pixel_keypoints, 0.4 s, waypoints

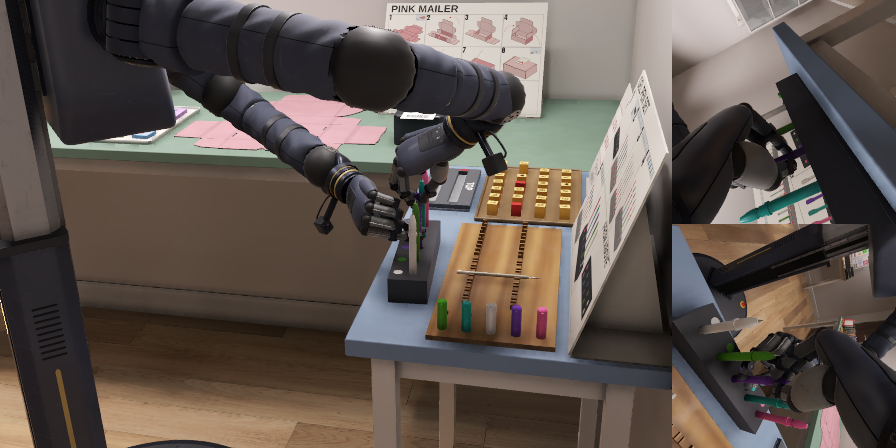R 129 -42 1313, 3 60 80, -100 6 -1, 1, tips 14 38 124, 24 54 125, 6 55 125, -9 40 61, -20 39 55. L 129 14 1343, 94 31 -17, 29 -39 88, 0, tips 15 -37 124, 16 -56 125, 6 -45 63, -10 -43 56, -22 -42 51. Base. Camera 615, -5 -92 -39

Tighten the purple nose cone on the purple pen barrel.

R558381508584460496575458503t504520492i498493497m499489495r500501496l500501497 L509477500580508500577515500t504466483i507534481m500500500r500500500l501501500
